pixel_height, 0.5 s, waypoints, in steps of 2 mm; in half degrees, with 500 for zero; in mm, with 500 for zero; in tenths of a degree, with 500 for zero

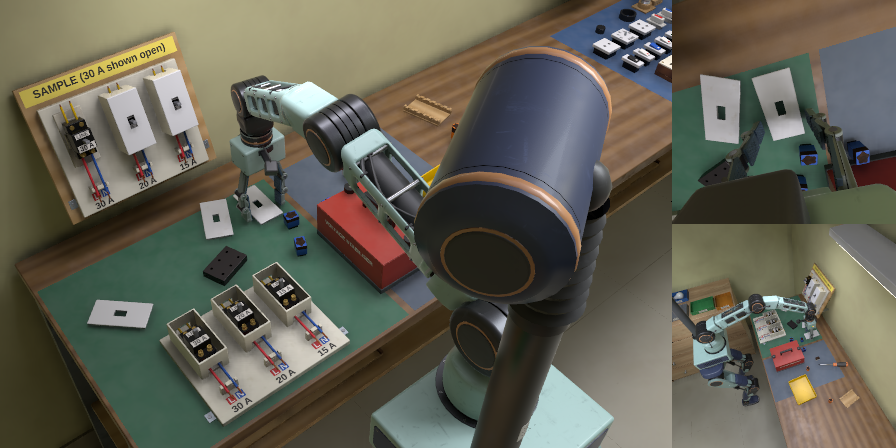R -149 1092 1134, 0 100 0, 78 0 62, 74. Base. Camera 1920, 0 71 70, 100 -1 0

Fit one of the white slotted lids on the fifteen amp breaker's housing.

R262203414501500501458 B500501500
